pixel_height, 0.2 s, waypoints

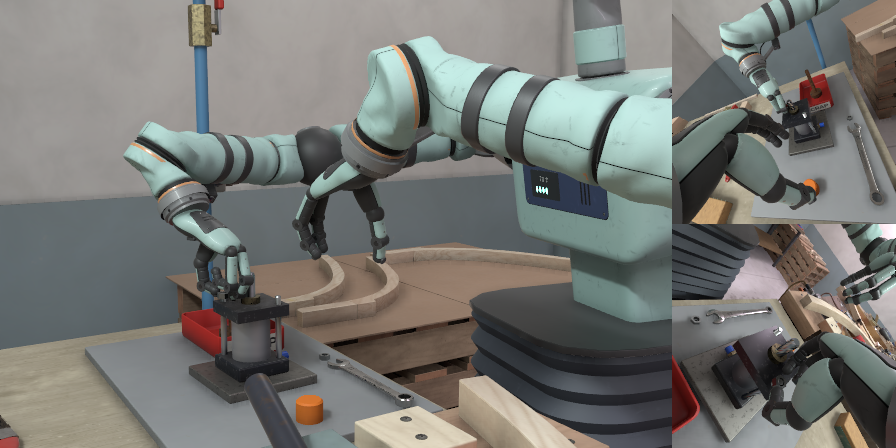R -141 233 901, 0 100 -1, 77 -1 -64, 10, tips 15 23 90, 14 56 92, 6 36 63. L 12 145 775, 13 97 22, 86 0 -51, 60, tips 12 -3 104, 20 -76 105, 5 -75 105. Base. Camera 346, 0 15 99, 100 0 0

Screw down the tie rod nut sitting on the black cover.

R222300112500504500495t500505500i501495500m500500499 L347249200t500500500i500500500m500500500 B500500500
